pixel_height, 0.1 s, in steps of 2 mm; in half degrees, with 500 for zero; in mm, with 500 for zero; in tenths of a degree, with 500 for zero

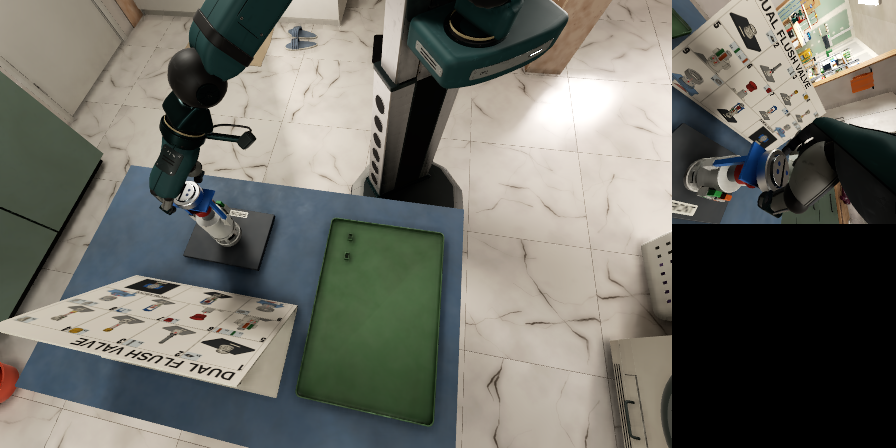R -325 496 290, -32 93 19, -52 -1 -86, 40, tips 15 9 124, 15 84 126, 7 43 73. Base. Camera 1582, -7 91 40, 100 7 0

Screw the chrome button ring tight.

R185193542512475526495t500504500i500497500m500500500 B500500500
